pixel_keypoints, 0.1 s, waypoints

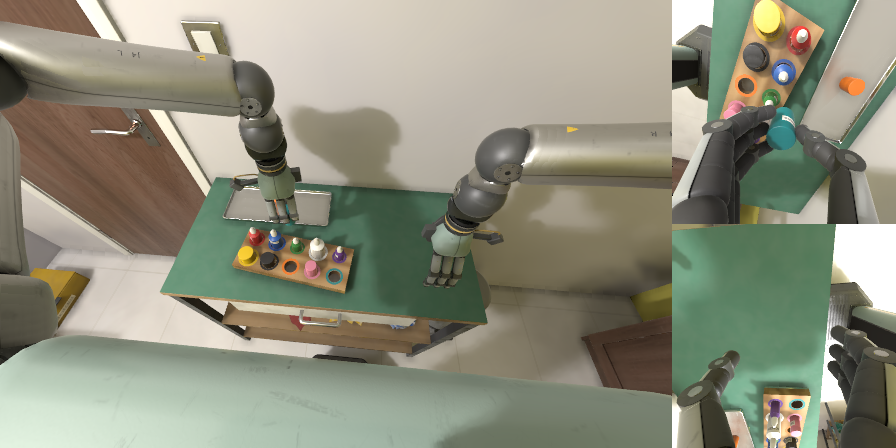R 236 84 607, 0 57 82, -9 82 -57, 105, tips 0 -62 145, 23 60 147, 0 60 147, -23 60 147. L -128 -36 640, 2 56 83, -16 -82 55, 28, tips 0 21 144, 23 -18 145, 0 -24 147, -23 -18 145. Base. Head 5 56. Camera 1493, 0 -56 -83

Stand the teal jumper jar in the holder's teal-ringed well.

R615510500593515503600589497t500500500i500500500m500500500r500500500 L456451457463490459464507470t500495498i500501500m500511497r500500500 B500500500 E497499
